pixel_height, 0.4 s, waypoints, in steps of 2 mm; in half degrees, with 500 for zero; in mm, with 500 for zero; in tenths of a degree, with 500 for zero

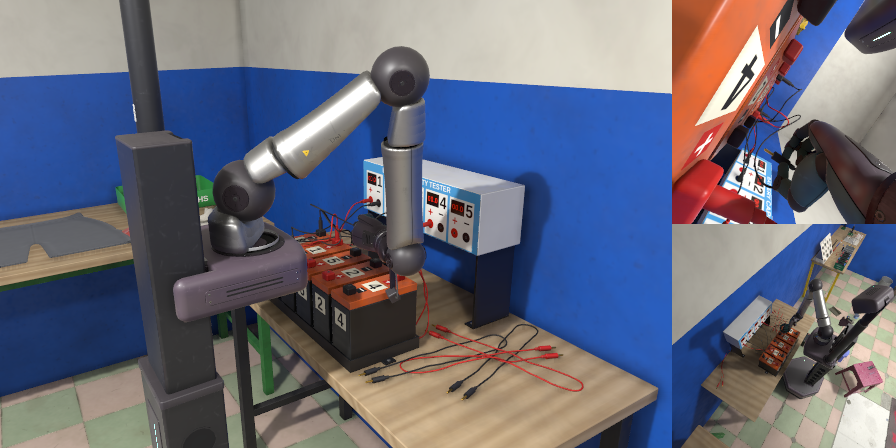R 88 430 1232, 33 7 94, -94 -4 33, 0, tips 18 36 105, 19 55 108, 6 45 63, -10 43 56, -22 42 50. Base. Camera 1502, -1 32 95, 100 2 0

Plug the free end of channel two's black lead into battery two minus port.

R376234532499500498500t503522487i505478482m500499500r500500500l500500500 B500500500
